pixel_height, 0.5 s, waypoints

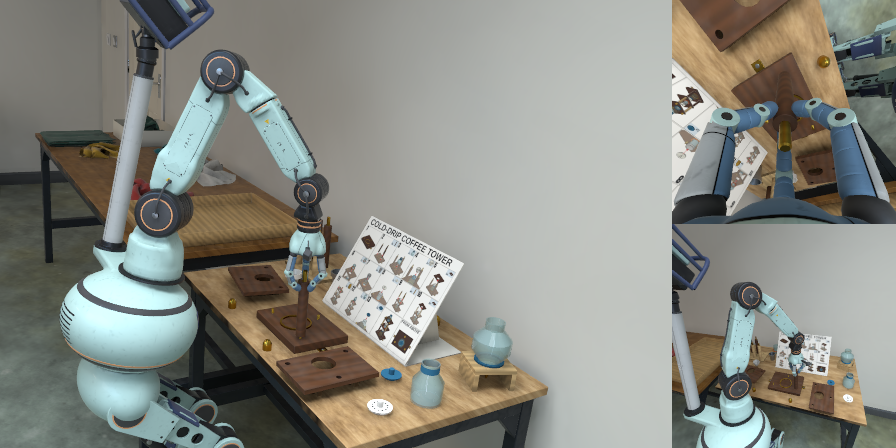R -20 665 1586, 1 100 0, -88 1 47, 20, tips 0 -16 146, 16 9 146, -17 10 146. Base. Camera 839, 3 30 95, 100 -9 0

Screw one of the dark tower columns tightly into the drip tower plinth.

R303287167500501501502t500528483i466481472m536479470 B500500500
